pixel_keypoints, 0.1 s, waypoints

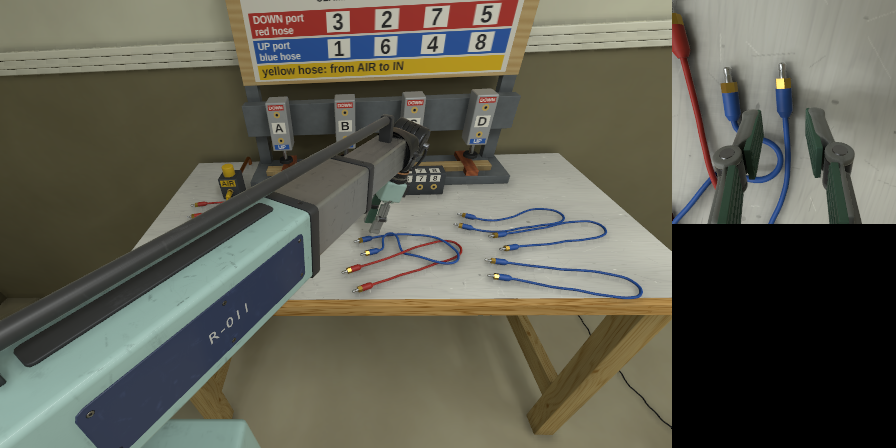R 93 -3 806, -28 80 54, -23 -60 77, 32. Base. Camera 563, -5 -78 -62

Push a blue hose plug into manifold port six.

R548449517535518516528499515 B500500500
